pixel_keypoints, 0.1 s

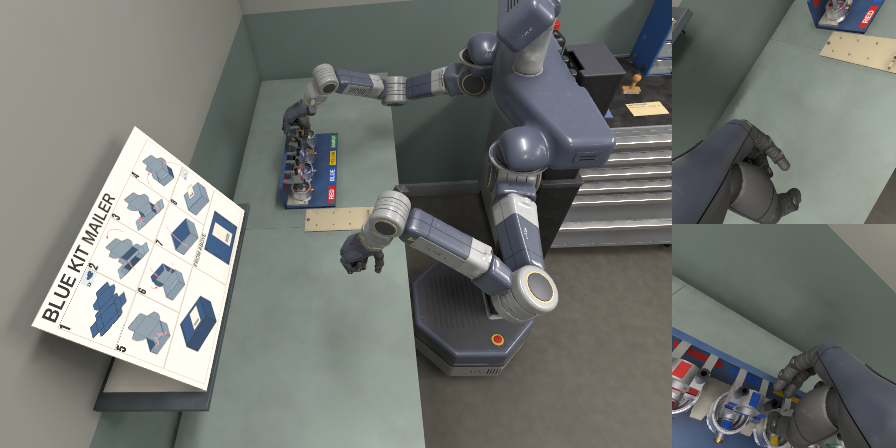R -125 -293 1427, 10 64 76, -98 -7 18, 22, tips 14 29 124, 24 65 125, 6 66 125, -10 40 66, -22 39 59. L 79 100 994, 32 69 65, 84 11 -53, 12, tips 15 -27 124, 15 -65 125, 7 -43 74, -10 -40 66, -22 -39 60. Base. Camera 1074, -9 -63 -77

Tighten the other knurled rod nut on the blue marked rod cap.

R455325493469368495454371492t500500500i500500500m500500501r500500500l500500500 L518511500538564502528561498t500500500i499500500m500500500r500500500l500500500 B500500500
